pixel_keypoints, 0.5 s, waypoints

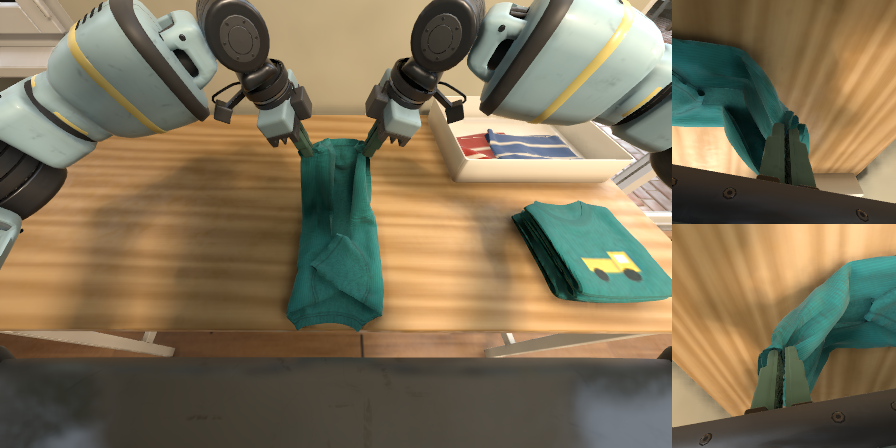R 66 -151 446, -32 38 87, 0 92 -40, 5. L -57 -150 446, 31 38 87, 1 -92 40, 2. Base. Head 0 55. Camera 1240, 0 -57 -82

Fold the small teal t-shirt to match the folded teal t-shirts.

R561282588528356566530372560 L442283583472360559471368564 B500500500 E500500
